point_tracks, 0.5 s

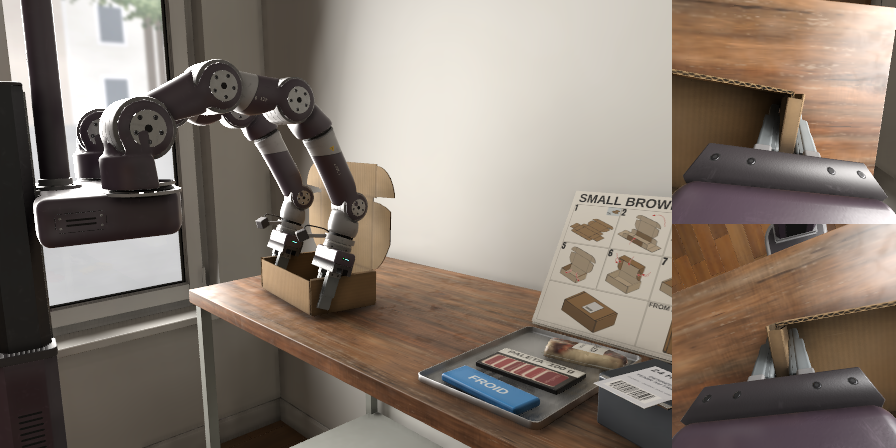R -33 173 1261, -28 96 -2, -50 -13 86, 16. L -162 142 1490, -29 96 -2, -51 -13 85, 16. Base. Camera 411, -3 -99 -16
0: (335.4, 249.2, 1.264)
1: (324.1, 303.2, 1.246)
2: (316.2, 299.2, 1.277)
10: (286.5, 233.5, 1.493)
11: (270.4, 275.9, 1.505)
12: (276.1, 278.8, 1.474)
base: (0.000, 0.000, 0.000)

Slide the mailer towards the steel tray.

0: (336.6, 250.1, 1.261)
1: (323.2, 303.2, 1.251)
2: (318.9, 300.9, 1.268)
10: (287.5, 233.6, 1.490)
11: (271.9, 276.4, 1.498)
12: (276.3, 278.7, 1.475)
base: (0.018, -0.119, 0.049)
